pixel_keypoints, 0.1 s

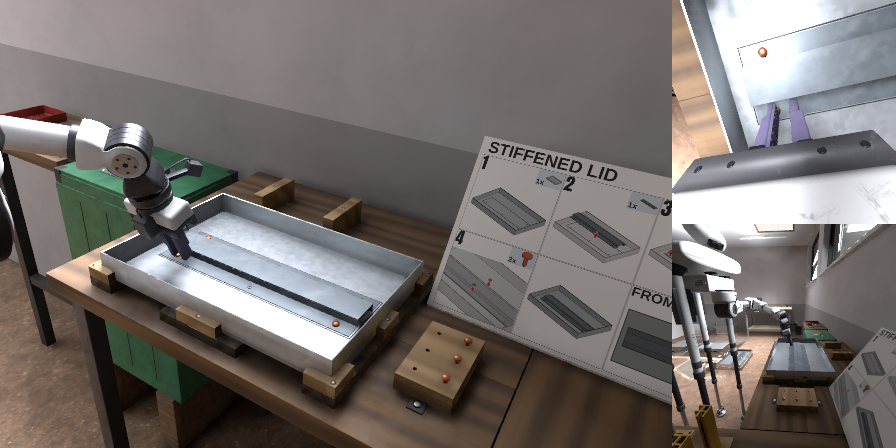R -280 46 945, 14 70 71, 85 28 -44, 16. Base. Camera 540, 5 -88 -47

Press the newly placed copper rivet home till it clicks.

R321475510340542507353550510 B500500500
